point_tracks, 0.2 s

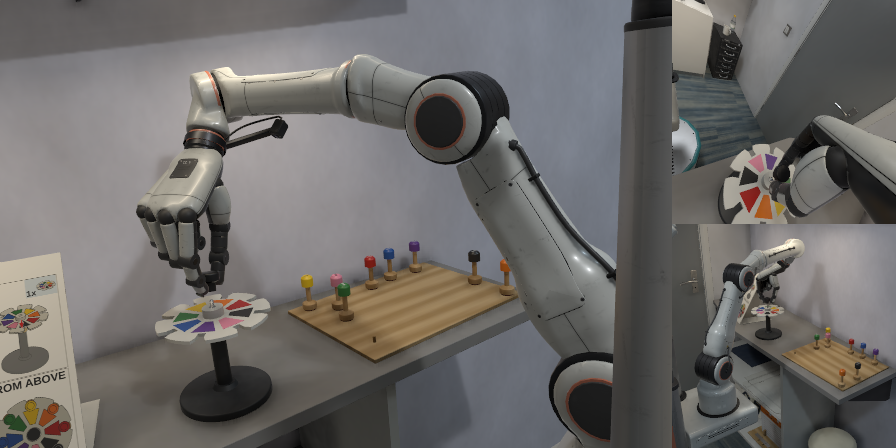R -192 82 827, 10 96 26, -35 28 -89, 9, tips 23 45 176, 23 86 178, 10 64 89, -14 61 80, -31 59 72. Base. Camera 469, -10 -96 -26
0: (192.8, 199.8, 0.795)
1: (211.6, 274.3, 0.839)
2: (201.0, 281.4, 0.814)
3: (0.023, 0.045, 0.176)
4: (0.023, 0.086, 0.178)
5: (0.010, 0.064, 0.089)
6: (-0.014, 0.061, 0.080)
7: (-0.031, 0.059, 0.072)
base: (0.000, 0.000, 0.000)

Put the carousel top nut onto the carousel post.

0: (192.1, 202.8, 0.795)
1: (209.6, 278.1, 0.836)
2: (202.1, 283.2, 0.818)
3: (0.023, 0.055, 0.173)
4: (0.024, 0.076, 0.175)
5: (0.009, 0.064, 0.089)
6: (-0.014, 0.062, 0.079)
7: (-0.030, 0.059, 0.073)
